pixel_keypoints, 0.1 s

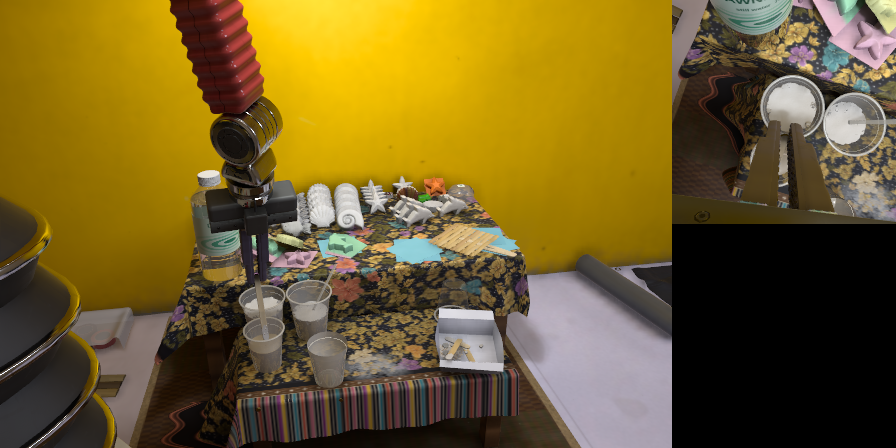R -132 80 947, -5 76 65, 96 -15 24, 8. Camera 803, -4 -90 -43

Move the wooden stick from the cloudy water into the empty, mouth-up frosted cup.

R421460475417546481429543479
